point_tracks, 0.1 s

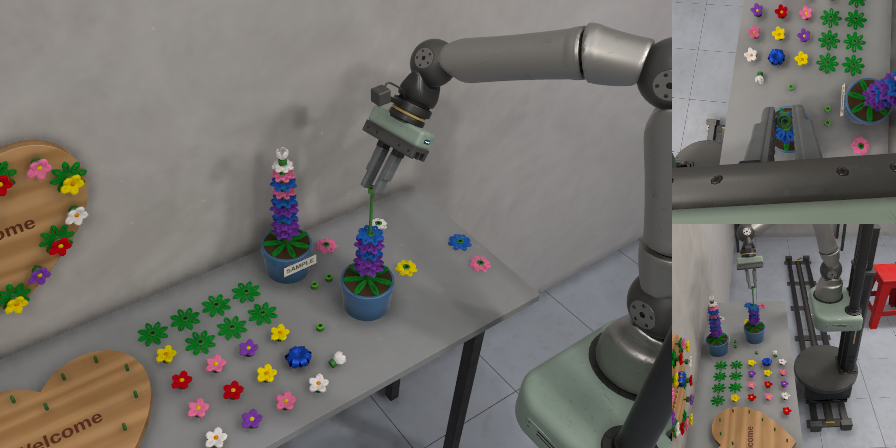R 64 -68 1212, -43 87 25, -69 -49 54, 15. Camera 1050, 1 -75 -66
0: (404.3, 119.5, 1.182)
1: (379.9, 188.0, 1.203)
2: (365.3, 178.6, 1.221)

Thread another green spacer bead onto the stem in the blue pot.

0: (403.4, 129.3, 1.195)
1: (378.3, 196.3, 1.217)
2: (365.9, 188.2, 1.233)
